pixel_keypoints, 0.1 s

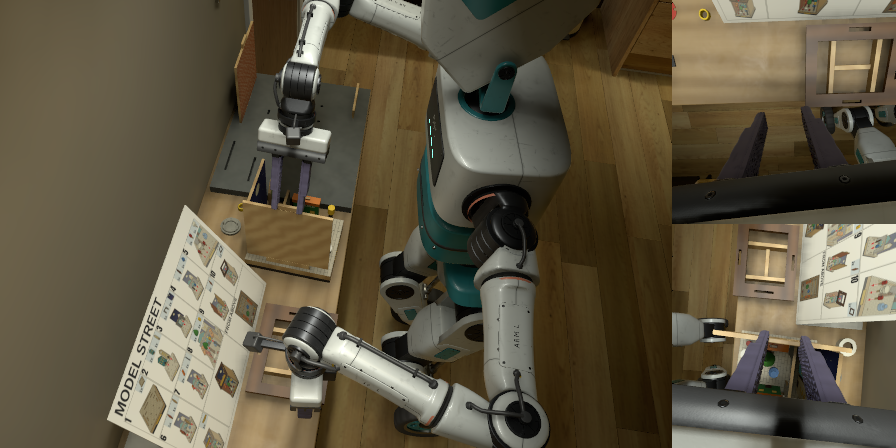R -95 -40 1215, -13 81 57, -98 -20 7, 39. L -53 302 1068, -6 57 82, 3 -82 58, 45. Base. Camera 1207, 6 -57 -82

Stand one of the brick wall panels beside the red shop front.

R457392503464474503440467503 L471717500 B500500500
